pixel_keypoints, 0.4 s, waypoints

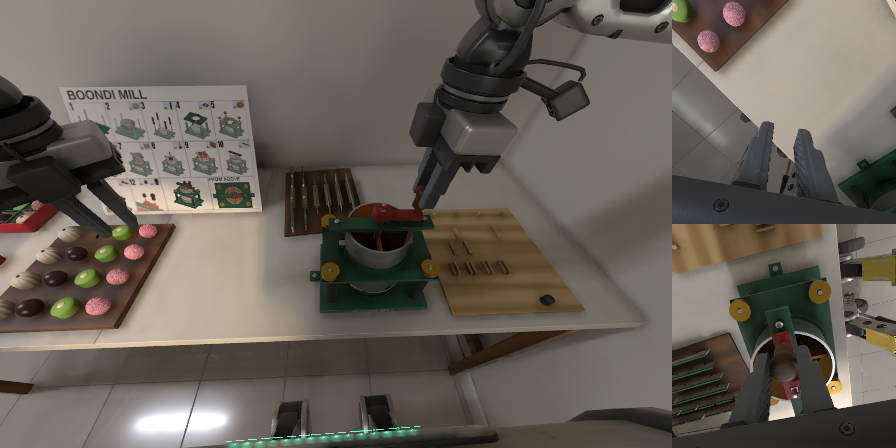R 126 -45 317, -6 66 75, 4 75 -66, 22. L -307 -2 311, 0 65 76, 79 -47 40, 20. Base. Camera 1294, 0 -66 -75

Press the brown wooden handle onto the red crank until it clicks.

R624339548582457512586470559 L189377499 B500500500
